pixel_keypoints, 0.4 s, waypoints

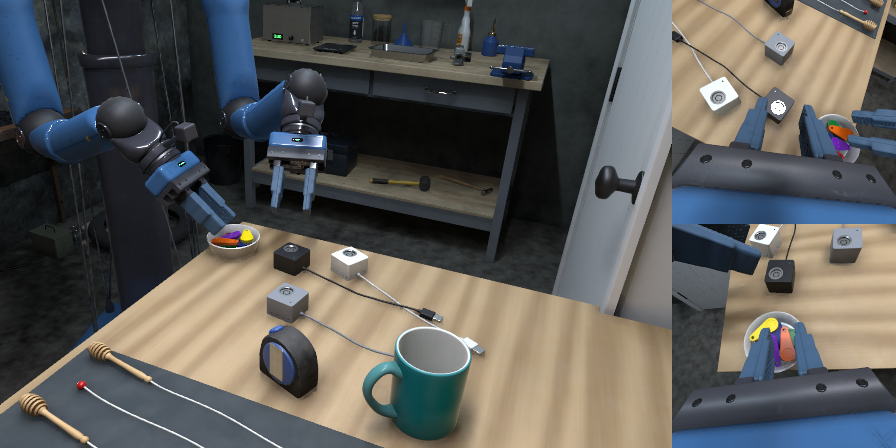R -191 -6 893, 68 72 13, -27 42 -87, 27. L -73 -31 880, -8 93 -36, -100 -8 4, 40. Camera 462, 5 -89 -45

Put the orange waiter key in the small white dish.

R309360480376428500350456459 L463374498420467501489474499
